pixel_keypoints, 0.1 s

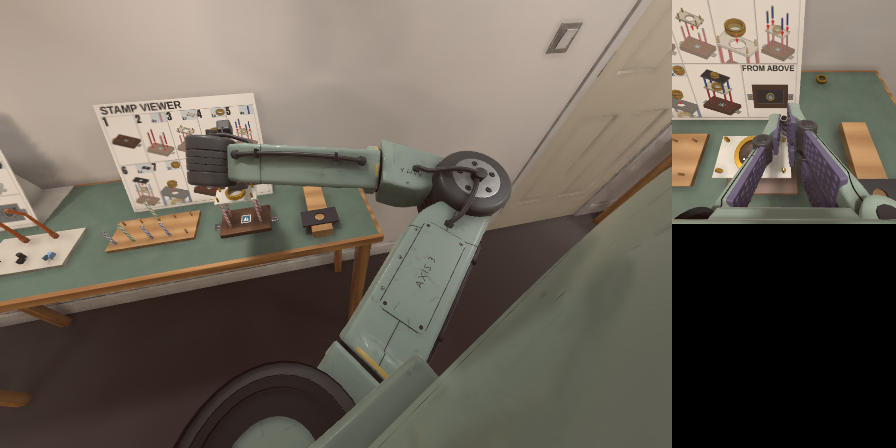R -225 -138 587, -17 -19 97, 98 -16 14, 7. Base. Camera 515, 0 -68 -74

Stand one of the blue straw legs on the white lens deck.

R400421519407423516415422515 B500500500
